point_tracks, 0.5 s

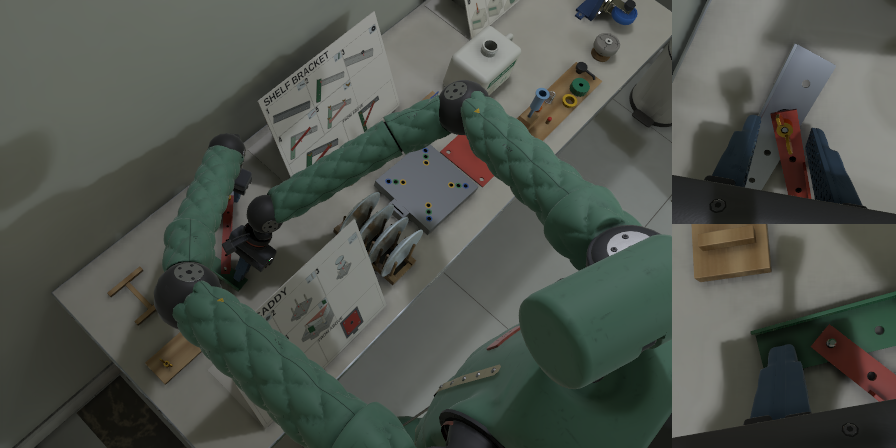R -237 126 1738, -37 71 59, -79 -58 20, 0. L -278 -78 1815, -12 42 90, 92 38 -6, 40. Base. Camera 1649, 10 -44 -89
0: (253.3, 240.1, 1.667)
1: (241.8, 276.5, 1.736)
2: (235.6, 271.7, 1.740)
10: (226.3, 169.9, 1.707)
11: (237.8, 197.0, 1.813)
12: (216.5, 188.1, 1.817)
base: (0.000, 0.000, 0.000)

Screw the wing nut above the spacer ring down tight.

0: (253.3, 240.5, 1.668)
1: (241.8, 276.9, 1.738)
2: (235.6, 272.0, 1.742)
10: (226.3, 170.1, 1.707)
11: (231.5, 194.3, 1.815)
12: (222.7, 191.0, 1.816)
